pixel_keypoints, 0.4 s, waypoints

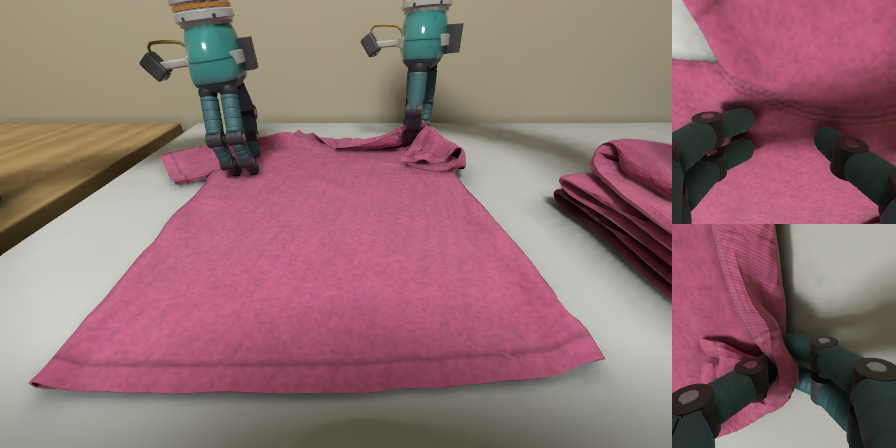R 120 -139 427, 5 85 52, 32 -50 80, 0, tips 0 -7 145, 12 6 146, -12 7 146. L -120 -93 385, 11 80 59, -1 -59 80, 39, tips 0 29 146, 12 -27 146, -12 -28 147. Base. Head 0 34. Camera 160, 0 -83 -56

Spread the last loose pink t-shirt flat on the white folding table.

R588224504575374470578351568t500470500i500531500m500530500 L380248502417385506406412497t500501500i500499501m500500500 B500500500
